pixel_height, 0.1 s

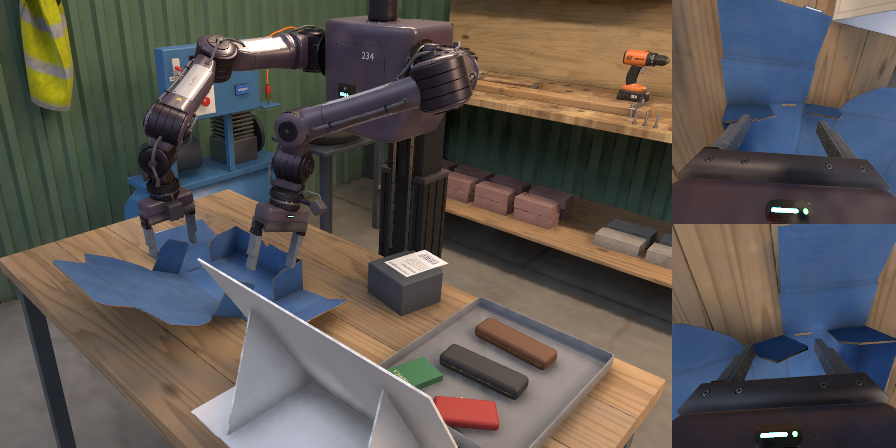R -364 587 1181, 3 100 3, 73 -5 68, 86. L -128 567 1059, -22 95 -21, -68 -31 -67, 96. Base. Camera 666, 0 41 91, 100 -1 0

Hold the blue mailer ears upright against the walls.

R183237084500500500499 L270266091497500503499 B500500500
